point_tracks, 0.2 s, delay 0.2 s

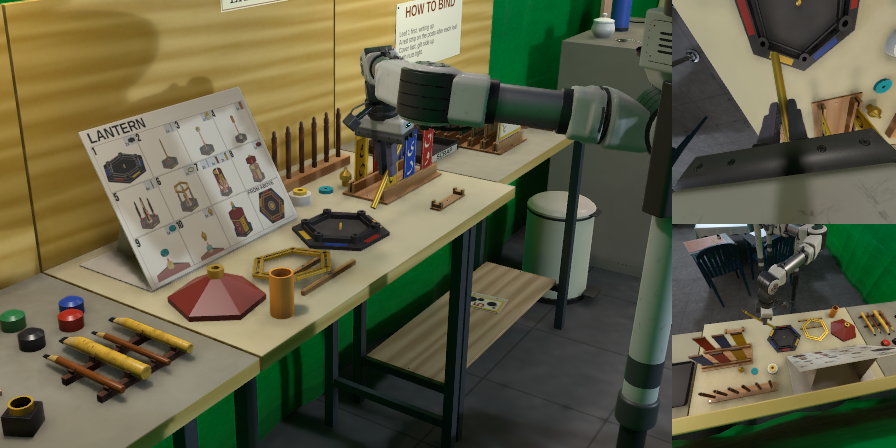R 105 -112 1745, 10 87 49, -81 -22 54, 11. Base. Camera 677, 0 -93 -38
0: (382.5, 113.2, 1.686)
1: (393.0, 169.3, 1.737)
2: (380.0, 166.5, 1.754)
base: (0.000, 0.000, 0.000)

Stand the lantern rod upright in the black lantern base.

0: (329.7, 129.7, 1.595)
1: (355.7, 170.6, 1.678)
2: (347.4, 168.7, 1.689)
